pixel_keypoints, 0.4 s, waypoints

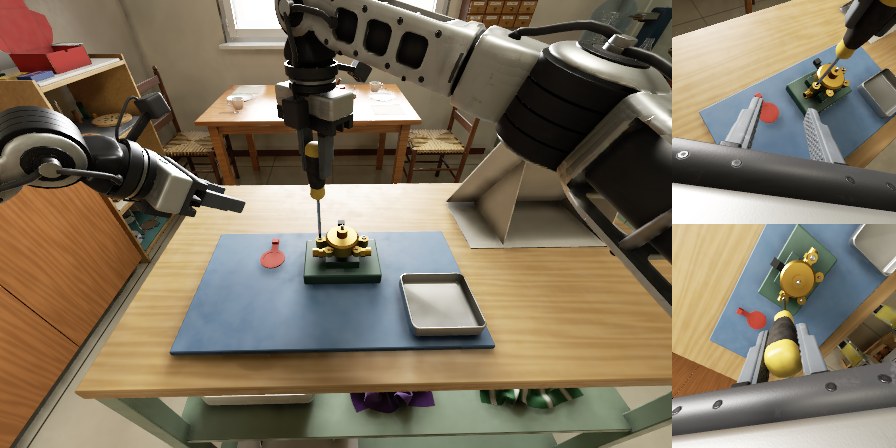R -32 -95 454, 0 76 65, 75 43 -50, 29. L -177 -42 441, 49 15 86, 75 43 -50, 48. Base. Head -6 40. Camera 478, 0 -76 -65

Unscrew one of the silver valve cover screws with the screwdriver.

R475302506468418472491414539 L309426502 B500500500 E500500
